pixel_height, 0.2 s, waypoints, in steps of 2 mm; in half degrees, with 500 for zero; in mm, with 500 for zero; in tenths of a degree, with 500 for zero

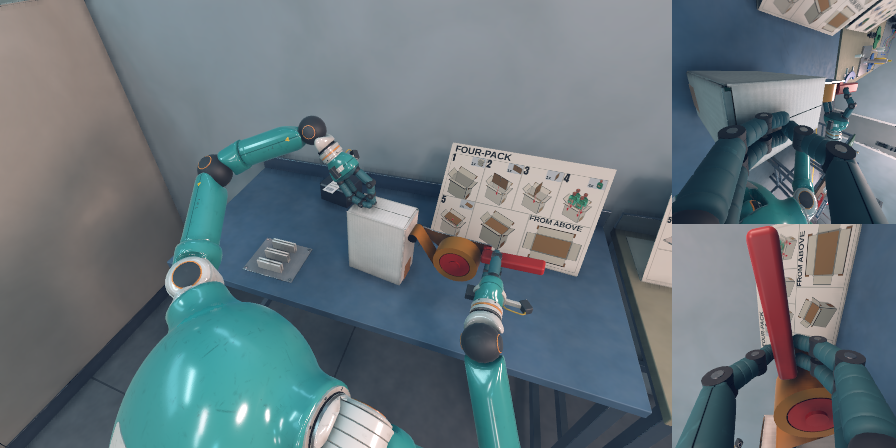R 340 606 563, 43 2 90, 5 100 -4, 16, tips 0 -16 146, 12 16 146, -12 18 146. L 60 543 735, 60 71 -36, 61 -70 -38, 0, tips 0 6 144, 12 -2 145, -12 -2 145. Base. Camera 1624, -4 64 76, 100 5 0

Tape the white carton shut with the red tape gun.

R494254518501500501485t500520491i500482492m500480492 L369201538499500500500t500499499i500498501m500498501 B500500500
